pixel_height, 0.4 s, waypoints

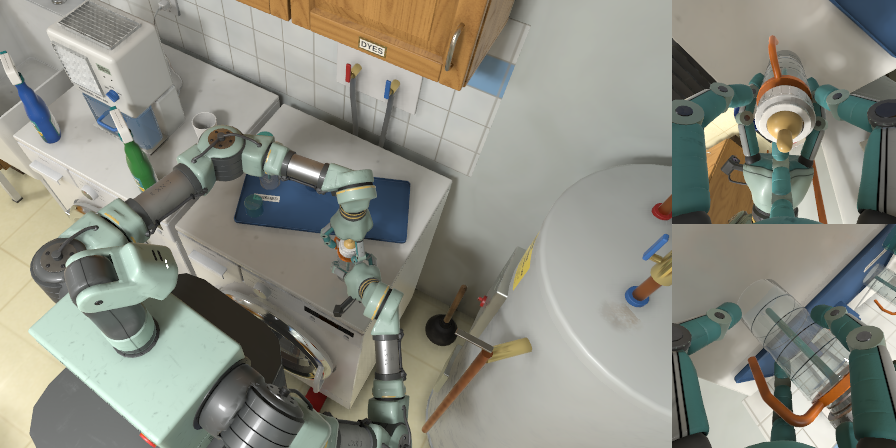R 66 1190 617, -25 67 70, -22 -74 63, 67, tips 0 -50 147, 33 17 152, -34 18 152. L 59 1105 635, 0 100 0, 58 0 82, 61, tips 0 39 146, 34 -20 146, -30 -22 146. Base. Camera 1252, 2 85 53, 100 -2 0

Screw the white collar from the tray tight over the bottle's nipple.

R350268058498500499485t500500500i479493495m522492495 L349245146500377500502i500500500m496502501 B500500500
